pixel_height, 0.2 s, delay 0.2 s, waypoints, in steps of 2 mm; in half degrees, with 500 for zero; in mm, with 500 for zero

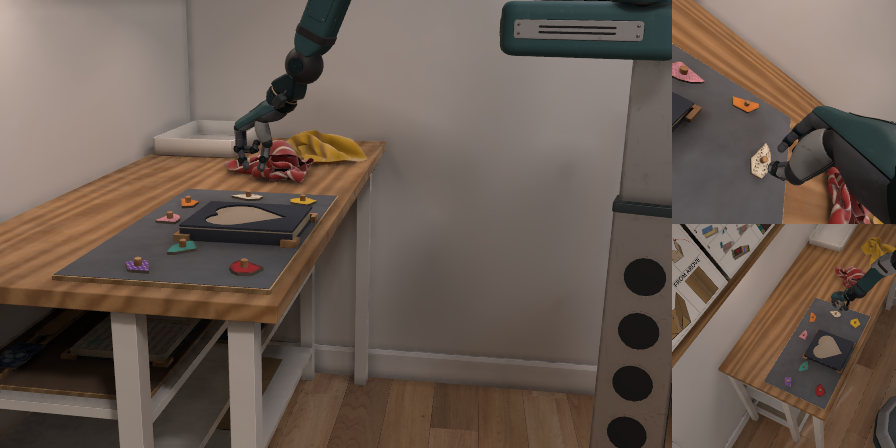R -169 322 1639, 0 100 0, -90 0 44, 9, tips 15 30 124, 15 64 125, 6 44 74. Camera 1207, 0 26 96, 100 -1 0

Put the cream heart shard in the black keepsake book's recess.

R252177428501500500500t500500500i499500500m500500500
